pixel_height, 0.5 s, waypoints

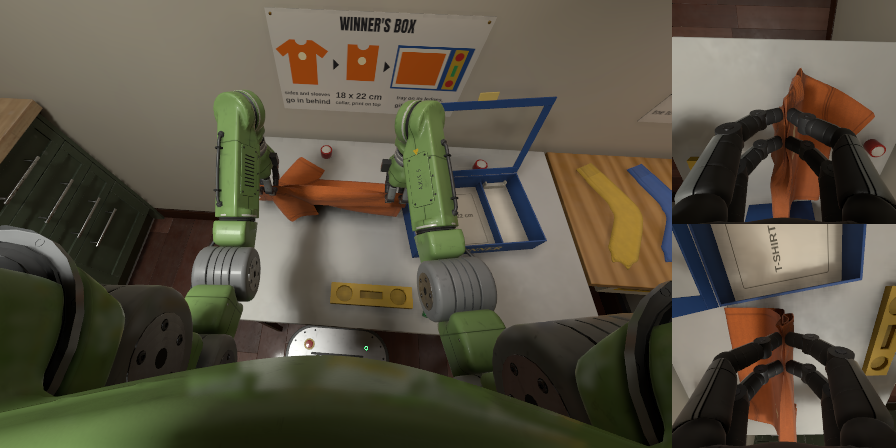R 159 635 402, 0 100 0, -7 0 -100, 0, tips 18 -8 144, 18 8 144, -18 9 144, -18 -8 144. L -187 636 427, 0 100 0, 8 0 100, 1, tips 19 9 145, 18 -8 145, -18 -8 145, -18 8 145. Base. Camera 789, 0 90 44, 100 0 0

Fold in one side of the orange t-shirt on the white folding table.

R395181177t500528481i500461472m500461471r500539471 L267173177500500500499t500471481i500540470m500540470r500460471 B500500500
